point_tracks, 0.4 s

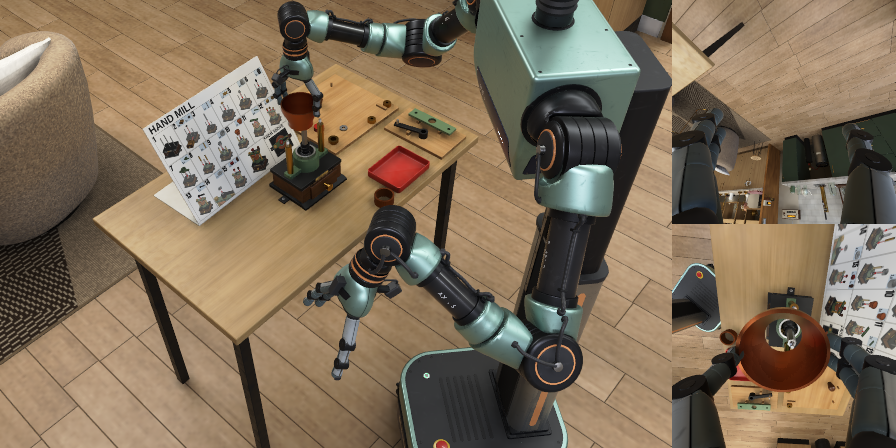R -94 -304 1770, 2 69 73, -82 -40 40, 88, tips 0 -54 146, 12 51 147, -12 51 147. L -16 183 1163, -41 71 57, 27 69 -67, 126, tips 0 75 145, 12 -74 147, -12 -74 147. Base. Camera 1382, -2 -69 -73
0: (295.3, 62.9, 1.683)
1: (315.5, 110.4, 1.748)
2: (281.3, 96.2, 1.792)
3: (0.000, -0.054, 0.146)
4: (0.012, 0.051, 0.147)
5: (-0.012, 0.051, 0.147)
10: (356.3, 285.1, 1.095)
11: (337.2, 368.9, 1.115)
12: (314.3, 298.8, 1.212)
13: (0.000, 0.075, 0.145)
14: (0.012, -0.074, 0.147)
15: (-0.012, -0.074, 0.147)
base: (0.000, 0.000, 0.000)

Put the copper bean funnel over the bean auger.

0: (297.8, 65.6, 1.725)
1: (316.4, 109.8, 1.796)
2: (285.1, 100.1, 1.828)
3: (0.000, -0.035, 0.146)
4: (0.012, 0.037, 0.147)
5: (-0.012, 0.037, 0.147)
10: (356.8, 284.6, 1.095)
11: (337.6, 368.3, 1.115)
12: (314.7, 298.4, 1.212)
